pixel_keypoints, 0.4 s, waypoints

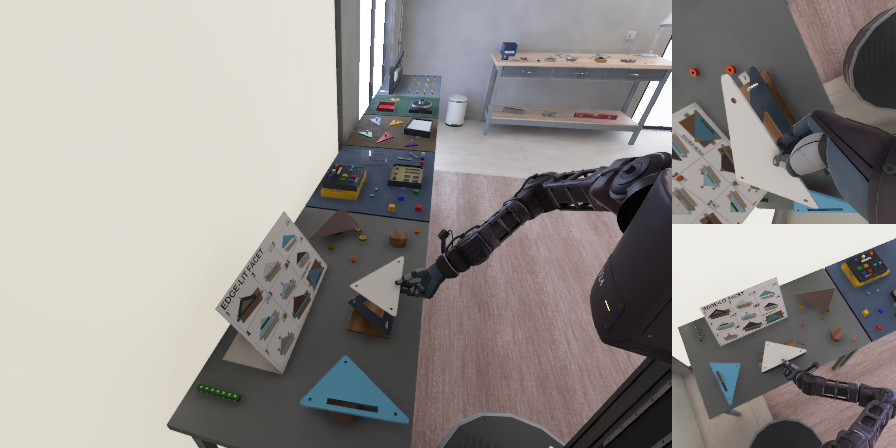R 163 155 864, -99 15 6, 15 79 59, 0, tips 12 35 104, 19 45 105, 5 44 105, -9 36 47, -19 35 43. Base. Camera 1501, -3 -81 -59

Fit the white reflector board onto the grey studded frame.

R604588521559593522559599523t506537474i496480489m499479486r500500500l500500500 B500500500
